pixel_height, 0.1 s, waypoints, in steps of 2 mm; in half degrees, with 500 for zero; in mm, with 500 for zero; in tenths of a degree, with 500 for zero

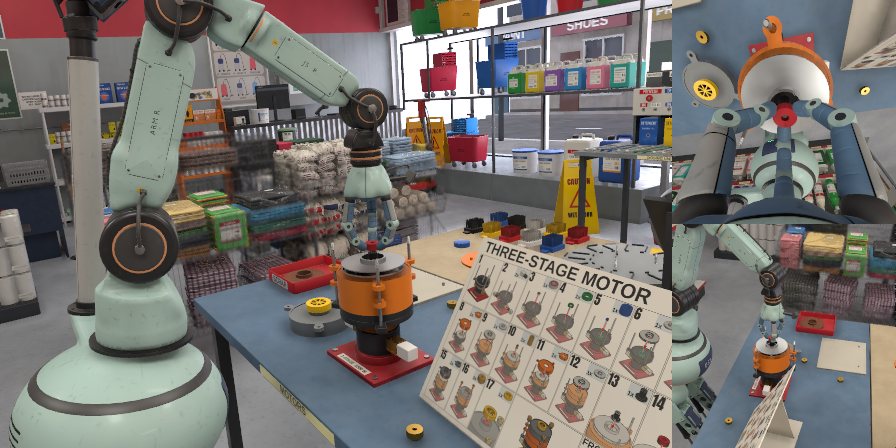R 46 281 987, 0 100 0, -15 0 -99, 21, tips 0 -18 146, 17 10 146, -16 9 146. Base. Camera 1327, -2 24 97, 100 8 0

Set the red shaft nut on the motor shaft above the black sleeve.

R371241522500568501485t500501500i497499499m502499499 B499500500
